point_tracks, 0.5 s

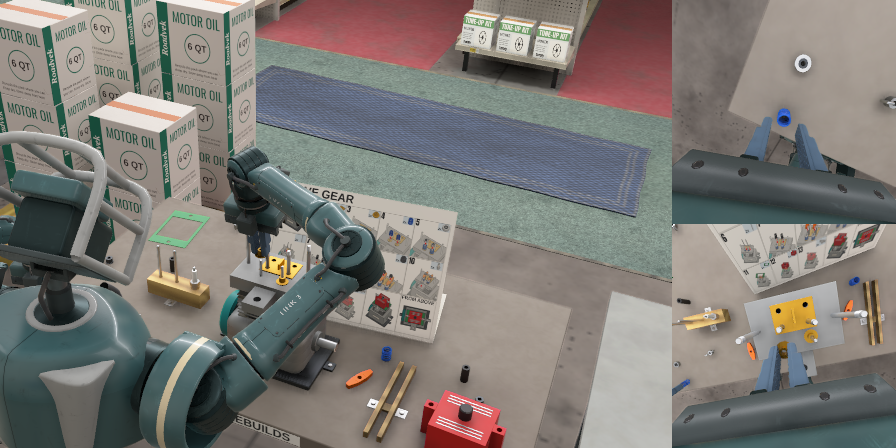R -150 47 1546, 4 72 69, 92 24 -30, 12. L -634 183 1710, -5 84 54, 99 12 -9, 34. Base. Camera 1165, 5 -84 -54
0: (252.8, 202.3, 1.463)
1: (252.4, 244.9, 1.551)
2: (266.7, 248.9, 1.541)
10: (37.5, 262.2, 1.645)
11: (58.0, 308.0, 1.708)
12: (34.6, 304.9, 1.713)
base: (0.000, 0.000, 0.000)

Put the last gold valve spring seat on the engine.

0: (251.7, 208.2, 1.470)
1: (254.6, 251.1, 1.556)
2: (263.6, 253.7, 1.550)
10: (38.9, 268.6, 1.653)
11: (59.1, 314.1, 1.715)
12: (35.8, 311.0, 1.720)
